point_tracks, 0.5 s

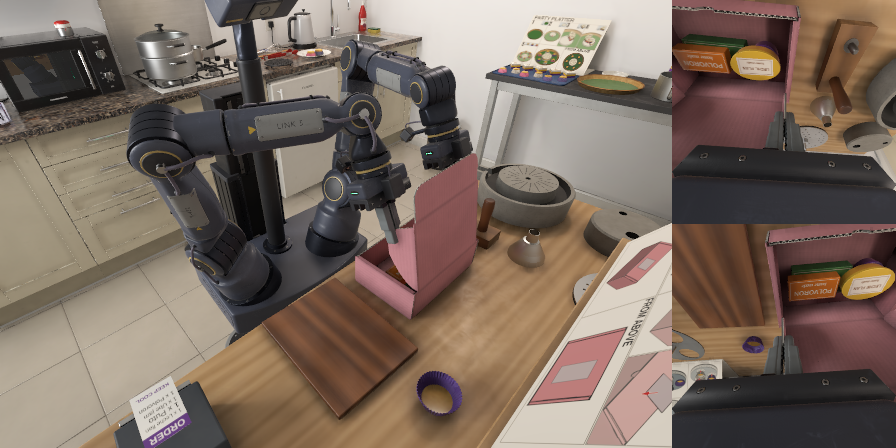R 106 21 659, 32 91 28, 73 -42 53, 2. L 260 -68 771, 31 91 29, 74 -42 53, 2. Base. Camera 586, -3 -80 -60
0: (374.2, 172.9, 0.625)
1: (388.8, 237.3, 0.653)
2: (396.7, 231.9, 0.665)
10: (443.2, 137.3, 0.737)
11: (458.8, 189.7, 0.777)
12: (453.0, 193.6, 0.765)
base: (0.000, 0.000, 0.000)

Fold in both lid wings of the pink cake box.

0: (348.0, 186.6, 0.701)
1: (375.5, 242.0, 0.693)
2: (382.7, 237.3, 0.703)
10: (412.7, 153.2, 0.810)
11: (442.9, 196.7, 0.814)
12: (438.1, 200.2, 0.803)
